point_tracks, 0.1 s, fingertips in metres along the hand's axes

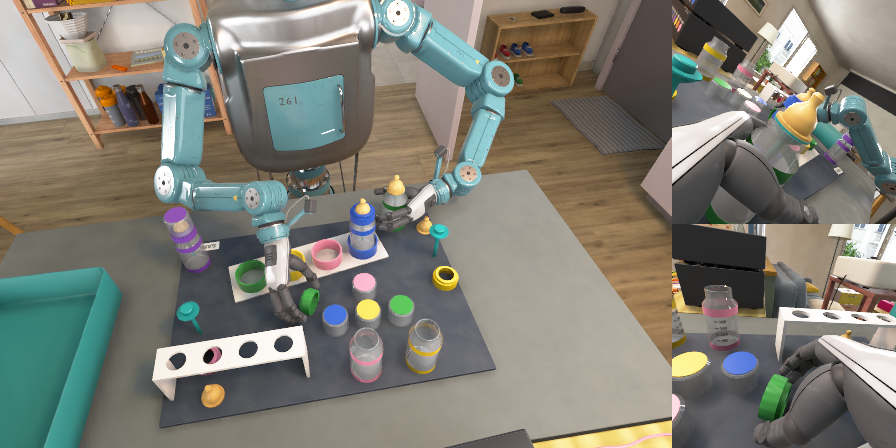R -58 152 820, 55 70 45, -34 68 -65, 66, tips 15 6 124, 21 87 125, 4 87 125. L 96 -44 957, -96 0 28, 20 -72 67, 77, tips 16 0 124, 21 -92 125, 4 -93 125. Base. Camera 734, -5 -69 -72
0: (269.2, 259.4, 0.766)
1: (314.3, 282.4, 0.848)
2: (297.8, 316.7, 0.793)
3 thumb: (0.015, 0.006, 0.124)
4 index: (0.021, 0.087, 0.125)
5 middle: (0.004, 0.087, 0.125)
10: (428.3, 203.8, 0.923)
11: (378.5, 190.5, 0.990)
12: (373.0, 219.0, 0.925)
13 thumb: (0.016, 0.000, 0.124)
14 index: (0.021, -0.092, 0.125)
15 middle: (0.004, -0.093, 0.125)
base: (0.000, 0.000, 0.000)

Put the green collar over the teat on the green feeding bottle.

0: (262.7, 261.1, 0.779)
1: (314.0, 282.2, 0.848)
2: (297.4, 316.5, 0.793)
3 thumb: (0.015, 0.007, 0.124)
10: (428.3, 203.8, 0.923)
11: (378.5, 190.5, 0.990)
12: (373.0, 219.1, 0.925)
14 index: (0.021, -0.093, 0.125)
